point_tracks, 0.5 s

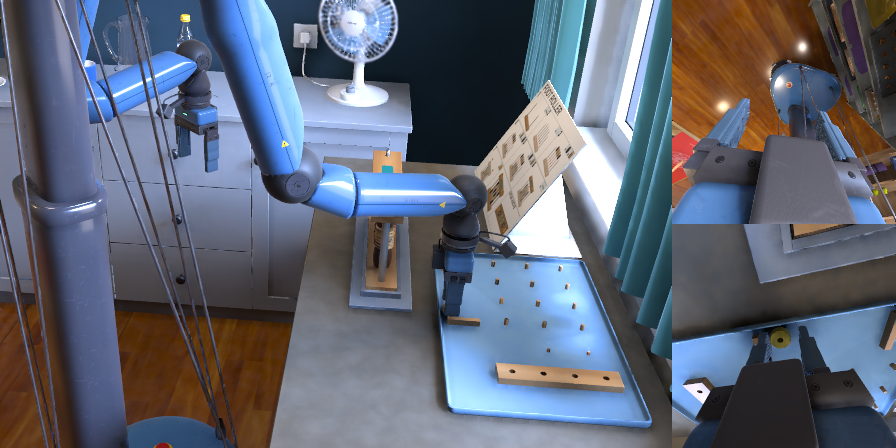R 217 147 1465, -4 88 47, 6 -47 88, 41. L -303 -144 1707, -4 88 47, 68 37 -64, 94. Base. Camera 832, 4 -88 -47
0: (457.8, 245.6, 1.408)
1: (451.4, 310.0, 1.438)
2: (449.2, 292.0, 1.491)
10: (194.4, 105.1, 1.651)
11: (211.8, 165.6, 1.671)
12: (182.4, 149.3, 1.744)
base: (0.000, 0.000, 0.000)

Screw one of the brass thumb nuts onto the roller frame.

0: (457.3, 248.5, 1.410)
1: (450.2, 306.5, 1.458)
2: (449.5, 300.4, 1.476)
